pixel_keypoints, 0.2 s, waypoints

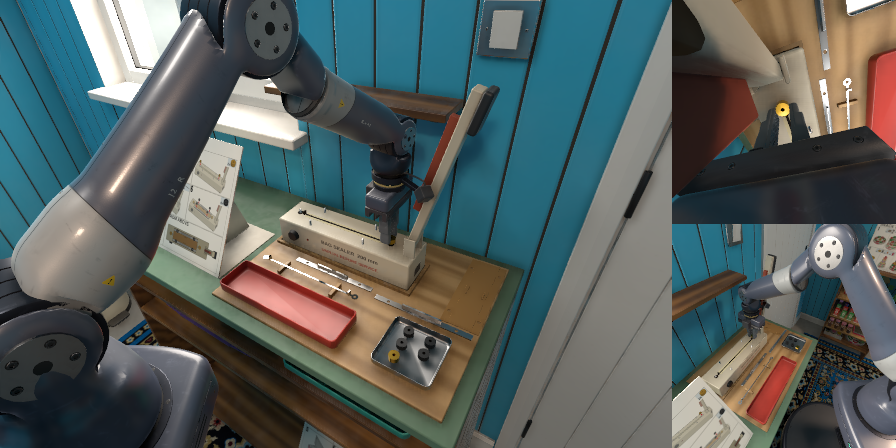R 110 22 802, 6 80 59, -56 52 -64, 18. Base. Camera 600, -6 -81 -59

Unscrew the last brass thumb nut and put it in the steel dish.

R553442497551509498551523496 B500500500
